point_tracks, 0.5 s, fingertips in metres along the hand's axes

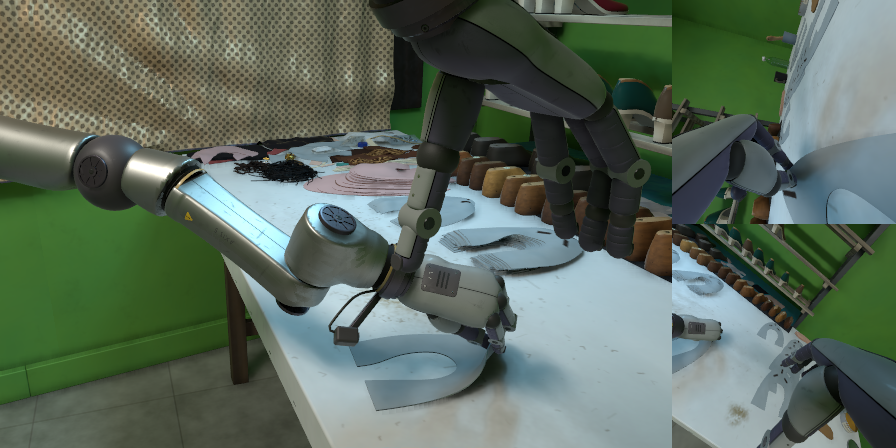R 103 8 393, 0 94 33, 93 -12 34, 106, tips 16 -12 136, 28 115 137, 5 116 138, -18 116 134. L 195 143 769, 54 53 65, -80 7 60, 0, tips 17 -42 138, 23 -56 138, 5 -32 82, -11 -28 70. Camera 435, 0 -94 -33
0: (517.6, 36.5, 0.353)
1: (409.6, 248.9, 0.372)
2: (578.3, 223.6, 0.415)
3 thumb: (0.016, -0.012, 0.136)
4 index: (0.028, 0.115, 0.137)
5 middle: (0.005, 0.116, 0.138)
6 ring: (-0.018, 0.116, 0.134)
10: (453.1, 294.7, 0.691)
11: (485.9, 338.9, 0.775)
12: (501.3, 339.6, 0.763)
13 thumb: (0.017, -0.042, 0.138)
14 index: (0.023, -0.056, 0.138)
15 middle: (0.005, -0.032, 0.082)
16 ring: (-0.011, -0.028, 0.070)

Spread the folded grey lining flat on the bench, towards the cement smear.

0: (517.3, 36.7, 0.353)
1: (409.1, 249.1, 0.371)
2: (577.9, 223.9, 0.415)
10: (453.7, 294.8, 0.692)
11: (486.5, 338.9, 0.776)
12: (502.1, 339.5, 0.764)
13 thumb: (0.017, -0.039, 0.136)
14 index: (0.024, -0.065, 0.139)
15 middle: (0.005, -0.033, 0.086)
16 ring: (-0.011, -0.029, 0.080)
